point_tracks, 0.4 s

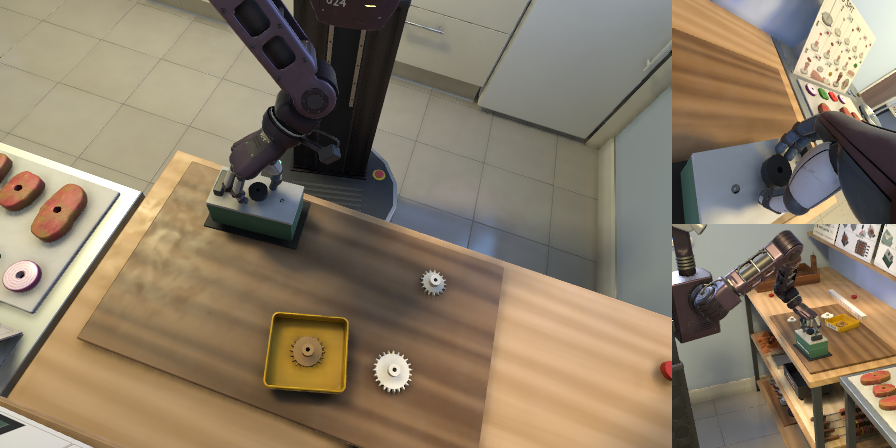R -129 -56 664, -10 47 88, -90 34 -28, 39, tips 13 13 105, 20 64 105, 6 65 105, -8 34 50, -18 34 46. Base. Camera 665, 9 -47 -88
0: (250.4, 142.1, 0.559)
1: (273.4, 183.6, 0.673)
2: (239.2, 194.9, 0.656)
3: (0.013, 0.013, 0.105)
4: (0.020, 0.064, 0.105)
5: (0.006, 0.065, 0.105)
6: (-0.008, 0.034, 0.050)
7: (-0.018, 0.034, 0.046)
base: (0.000, 0.000, 0.000)

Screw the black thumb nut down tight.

0: (251.1, 142.1, 0.560)
1: (263.2, 175.4, 0.679)
2: (251.6, 203.9, 0.651)
4: (0.020, 0.065, 0.105)
6: (-0.008, 0.034, 0.054)
7: (-0.018, 0.033, 0.049)
